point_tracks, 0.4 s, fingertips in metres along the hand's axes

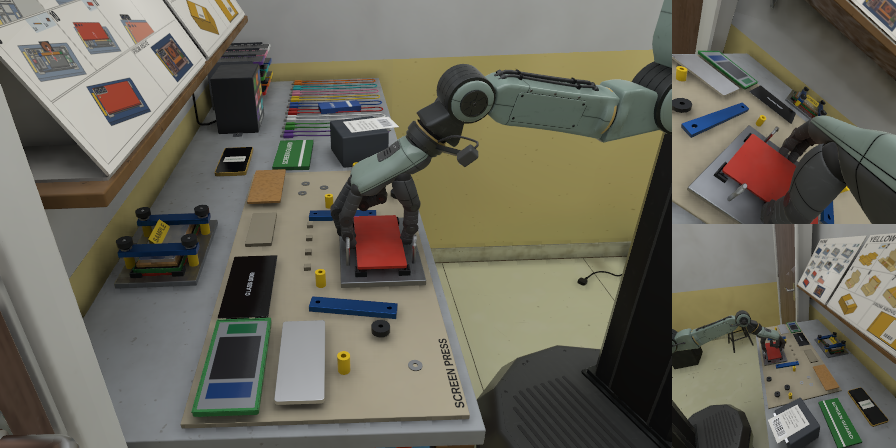R 68 18 883, 0 86 50, -100 1 -1, 72, tips 20 9 149, 30 100 150, 8 100 150, -13 52 68. Base. Camera 504, -3 -86 -50
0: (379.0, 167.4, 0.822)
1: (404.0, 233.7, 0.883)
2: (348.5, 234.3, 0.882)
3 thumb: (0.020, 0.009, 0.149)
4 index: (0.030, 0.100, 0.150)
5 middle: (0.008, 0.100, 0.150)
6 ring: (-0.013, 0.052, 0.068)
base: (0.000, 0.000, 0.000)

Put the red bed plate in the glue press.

0: (379.0, 169.6, 0.824)
1: (399.4, 235.7, 0.885)
2: (353.0, 236.2, 0.884)
3 thumb: (0.021, 0.020, 0.149)
4 index: (0.031, 0.095, 0.150)
5 middle: (0.008, 0.094, 0.150)
6 ring: (-0.013, 0.051, 0.068)
base: (0.000, 0.000, 0.001)
